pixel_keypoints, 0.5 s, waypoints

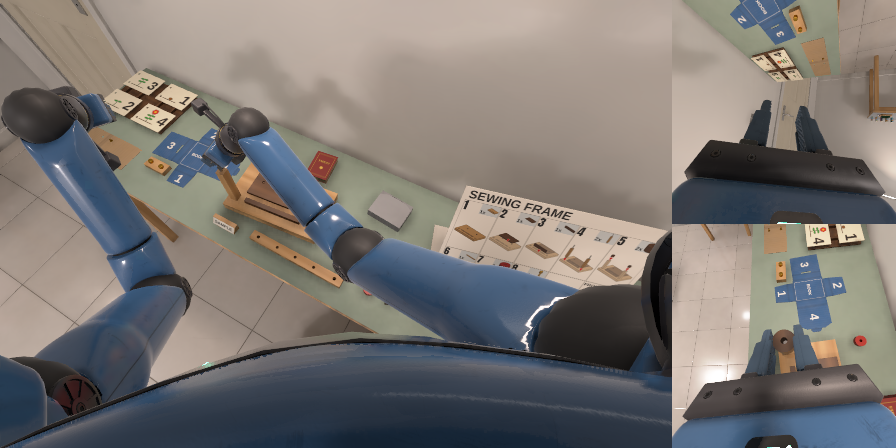R -304 -168 768, -62 6 78, 40 -83 38, 28. L -484 -218 631, -34 -31 89, -90 40 -20, 36. Base. Camera 828, 0 -46 -89

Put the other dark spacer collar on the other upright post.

R397384521375412520383394515 L237338500247345500276331500 B500500500
